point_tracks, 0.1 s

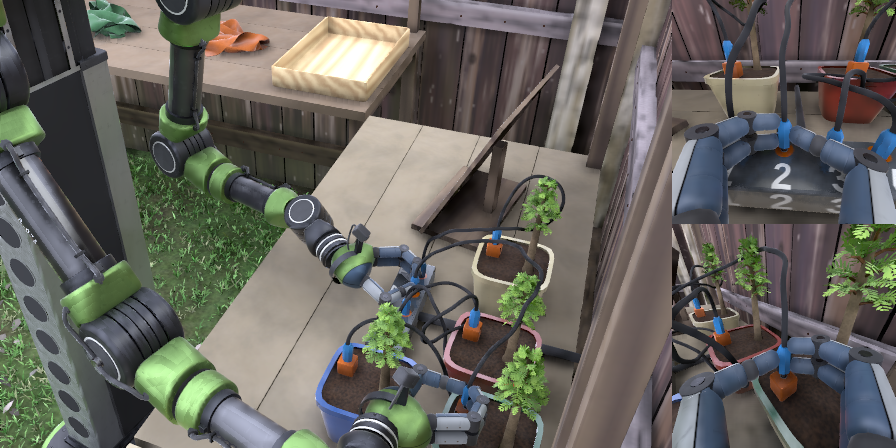R 176 215 867, 89 -20 42, 46 44 -77, 7, tips 0 -13 127, 12 12 130, -12 12 131. L 141 101 1146, 95 28 -16, -31 65 -70, 8, tips 0 13 128, 12 -12 130, -12 -11 131. Base. Camera 831, 0 -80 -60
0: (392.7, 420.3, 0.817)
1: (465.7, 383.6, 0.878)
2: (478.8, 396.9, 0.857)
3: (0.000, -0.013, 0.127)
4: (0.012, 0.012, 0.130)
5: (-0.012, 0.012, 0.131)
10: (350.7, 262.4, 1.166)
11: (416.0, 288.6, 1.137)
12: (419.7, 277.0, 1.156)
13: (0.000, 0.013, 0.128)
14: (0.012, -0.012, 0.130)
15: (-0.012, -0.011, 0.131)
base: (0.000, 0.000, 0.000)

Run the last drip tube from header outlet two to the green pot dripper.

0: (392.6, 426.0, 0.823)
1: (466.8, 390.9, 0.881)
2: (476.4, 400.8, 0.866)
3: (0.000, -0.002, 0.121)
4: (0.012, 0.003, 0.126)
5: (-0.012, 0.001, 0.125)
10: (350.2, 266.6, 1.173)
11: (415.7, 291.2, 1.146)
12: (418.3, 282.9, 1.160)
13: (0.000, 0.001, 0.121)
14: (0.012, -0.002, 0.125)
15: (-0.012, 0.000, 0.125)
